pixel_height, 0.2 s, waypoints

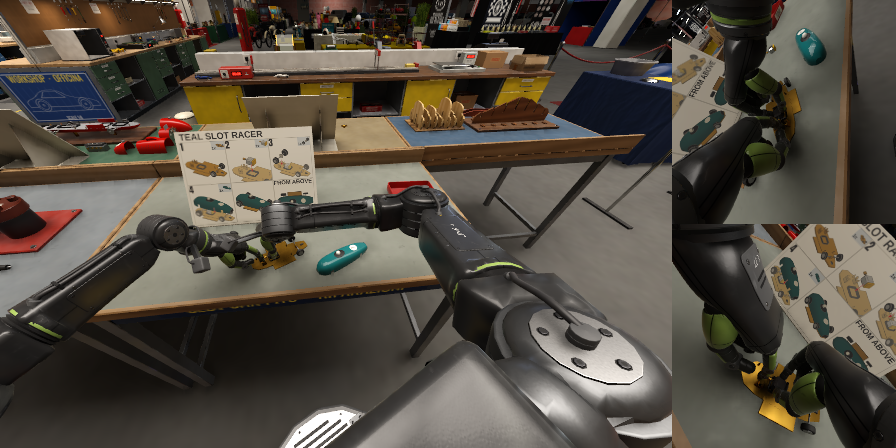R -186 504 414, -1 100 0, -52 0 85, 3, tips 15 35 123, 15 64 124, 7 44 69, -10 40 61, -21 40 55. L -267 513 363, -7 100 -4, -68 -8 -73, 0, tips 33 -78 94, 29 -110 121, 6 -41 64, -10 -38 58, -22 -38 54. Base. Head -30 43. Camera 530, 0 69 73, 100 0 0

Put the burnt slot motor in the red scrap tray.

R270250031500500500497t504529486i505473488m500500497r500501497l500500498 L237274000495500506500t500499500i497521505m500500500r500500500l500501501 B500500500 E503500
